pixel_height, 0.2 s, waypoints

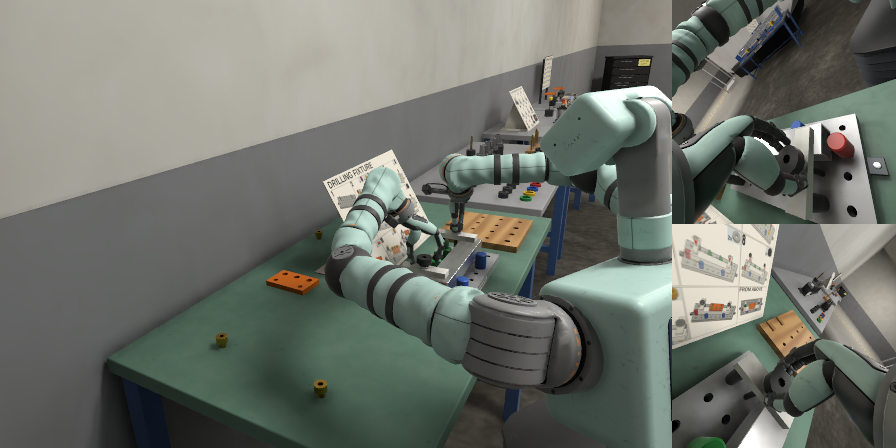R 308 473 1238, 0 100 0, 38 0 92, 26, tips 13 19 104, 21 58 105, 6 59 105. L 186 472 1032, 0 100 0, -98 1 -17, 43, tips 13 -11 104, 20 -67 105, 5 -67 105. Base. Camera 589, -1 34 94, 100 4 0

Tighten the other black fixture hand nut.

R455225117500515500485t503529489i497486496m499486495 L423258117500500500499t500500500i500500500m500500500
